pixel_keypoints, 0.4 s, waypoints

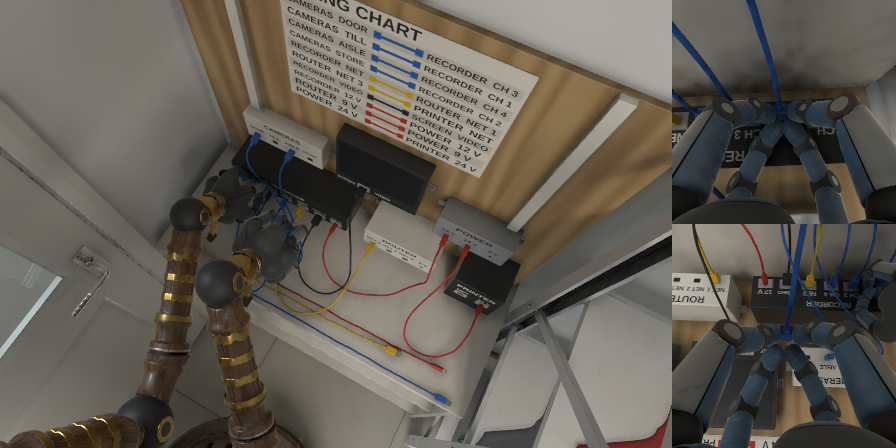R -100 21 1090, 34 -28 90, -40 -91 -13, 11, tips 0 -17 179, 21 4 179, 0 13 176, -13 0 176. L -217 -98 1303, 33 -29 90, -89 22 40, 11, tips 0 18 177, 19 -6 177, 2 -12 174, -9 2 173. Base. Camera 1264, 0 -37 -93

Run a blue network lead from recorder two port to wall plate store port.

R428538499455520499451505500t500505498i493496497m500500500r500500500 L391463495406450500424442491t500509502i510508503m498480507r474497509 B499500500
